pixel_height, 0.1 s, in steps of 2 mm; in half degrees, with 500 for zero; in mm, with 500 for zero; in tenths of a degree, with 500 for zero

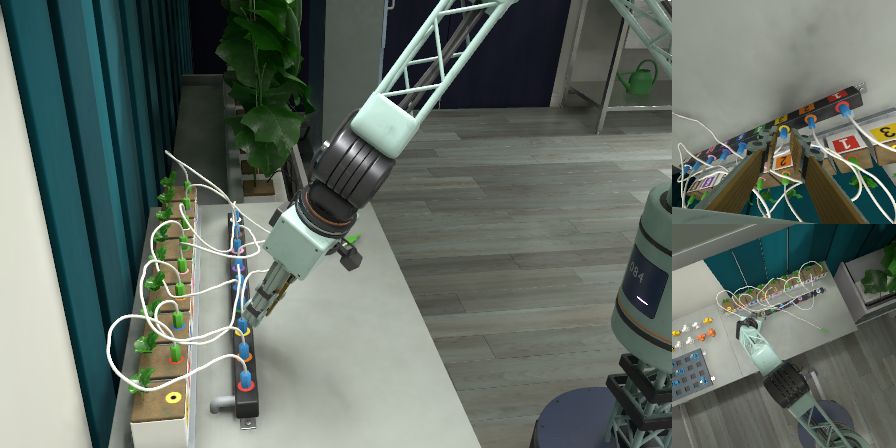R -102 662 887, -42 88 23, -47 1 -88, 24. Base. Camera 1583, 2 49 87, 100 -4 0

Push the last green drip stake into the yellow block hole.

R272289479494489488500 B500500500
